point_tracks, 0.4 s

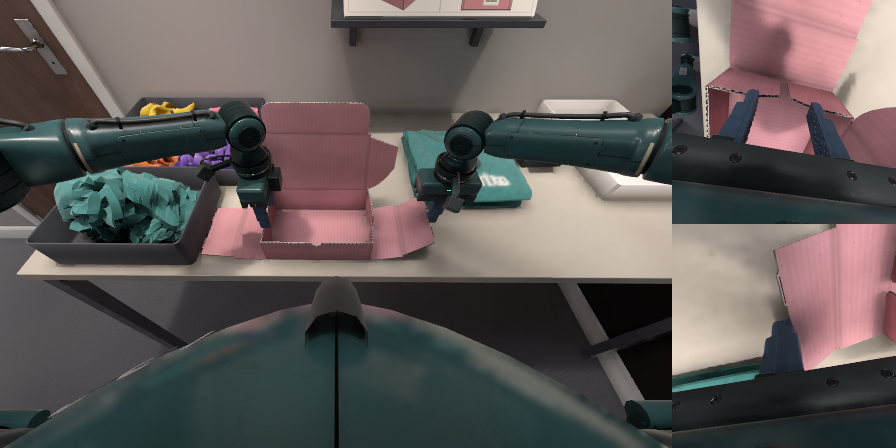R 214 -18 606, -1 60 80, -100 -1 0, 0. L -151 -28 597, -1 61 79, -1 -79 61, 53. Base. Head 0 52. Camera 531, 0 -62 -79
0: (449.6, 175.0, 0.511)
1: (435.6, 215.1, 0.606)
2: (426.6, 214.9, 0.607)
10: (253.3, 168.3, 0.502)
11: (268.4, 198.0, 0.620)
12: (263.4, 223.6, 0.575)
base: (0.000, 0.000, 0.000)
head: (0.001, 0.907)

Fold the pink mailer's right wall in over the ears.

0: (442.5, 156.6, 0.479)
1: (427.6, 202.8, 0.576)
2: (406.5, 200.6, 0.571)
10: (254.4, 172.1, 0.512)
11: (269.1, 201.1, 0.629)
12: (264.1, 226.8, 0.583)
head: (0.003, 0.907)
